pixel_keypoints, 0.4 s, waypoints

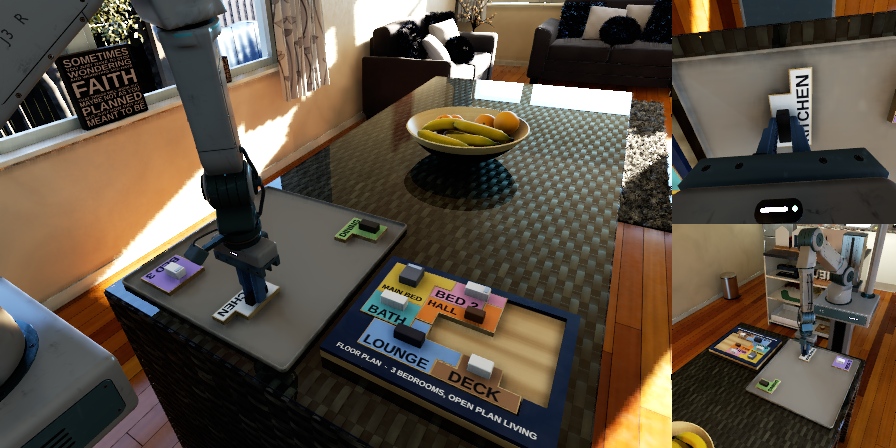R -149 126 739, 6 83 55, -84 -26 48, 17. Base. Camera 532, -6 -83 -55

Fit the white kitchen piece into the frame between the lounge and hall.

R405507484422591491413586480 B500500500
